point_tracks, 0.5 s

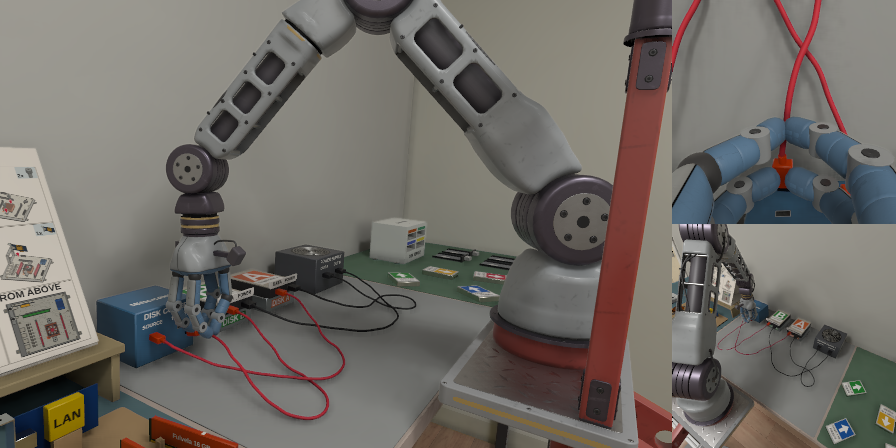R -216 164 740, -1 99 12, -52 10 -85, 0, tips 18 -5 148, 18 7 148, -18 8 145, -18 -11 145. Base. Camera 346, 6 -99 -15
0: (199.9, 251.1, 0.726)
1: (206.6, 322.2, 0.748)
2: (197.2, 325.7, 0.731)
3: (0.018, -0.005, 0.148)
4: (0.018, 0.007, 0.148)
5: (-0.018, 0.008, 0.145)
6: (-0.018, -0.011, 0.145)
base: (0.000, 0.000, 0.000)

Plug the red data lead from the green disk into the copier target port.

0: (201.1, 257.3, 0.731)
1: (207.6, 327.4, 0.754)
2: (198.3, 331.1, 0.737)
3: (0.018, 0.025, 0.129)
4: (0.018, -0.032, 0.120)
5: (-0.018, -0.023, 0.125)
6: (-0.018, 0.022, 0.124)
